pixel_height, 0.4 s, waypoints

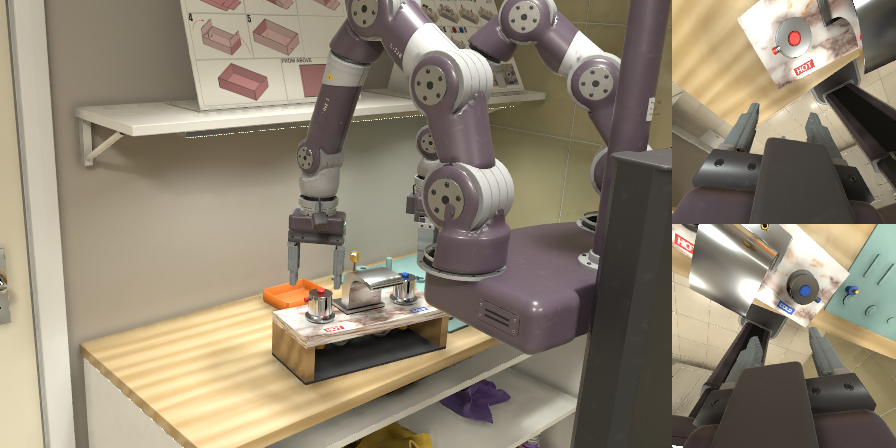R 201 462 1361, 1 100 -1, 27 0 96, 68. L -16 472 1216, 0 100 -1, 99 0 -13, 68. Base. Camera 686, 1 29 96, 100 -4 0

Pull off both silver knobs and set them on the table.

R403255197500418501500 L317273194501588499500 B500500500
